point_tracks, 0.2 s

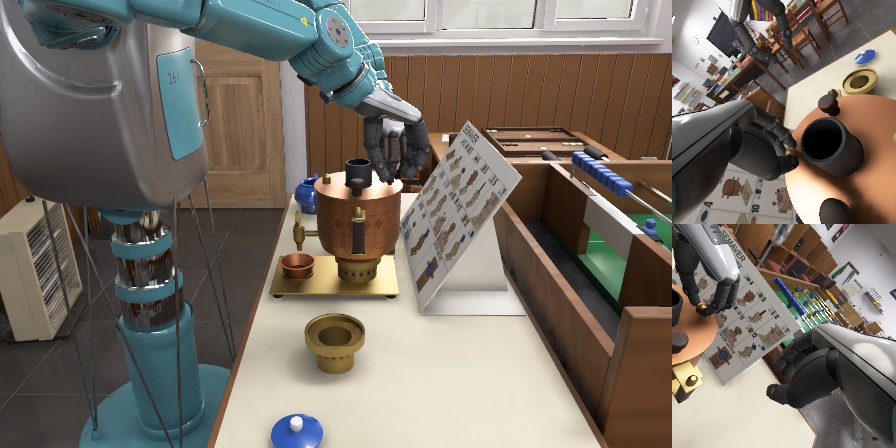R 90 -81 784, 9 90 42, 95 -21 24, 22, tips 15 28 124, 23 66 125, 6 65 125. L 102 -96 977, 7 94 34, -47 -27 84, 7, tips 15 -36 123, 24 -59 125, 6 -57 124. Base. Camera 529, -1 -92 -40
0: (391.2, 89.3, 0.733)
1: (381.8, 172.2, 0.779)
2: (407.5, 167.1, 0.789)
3: (0.015, 0.028, 0.124)
4: (0.023, 0.066, 0.125)
5: (0.006, 0.065, 0.125)
10: (387.0, 107.1, 0.936)
11: (385.2, 170.5, 0.988)
12: (393.3, 173.1, 0.965)
13: (0.015, -0.036, 0.123)
14: (0.024, -0.059, 0.125)
15: (0.006, -0.057, 0.124)
base: (0.000, 0.000, 0.000)

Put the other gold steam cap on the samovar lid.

0: (391.3, 89.5, 0.733)
1: (381.7, 172.4, 0.779)
2: (407.6, 167.3, 0.789)
10: (386.9, 109.3, 0.938)
11: (386.2, 172.9, 0.987)
12: (392.2, 174.8, 0.970)
13: (0.016, -0.045, 0.121)
14: (0.023, -0.053, 0.123)
15: (0.006, -0.054, 0.123)
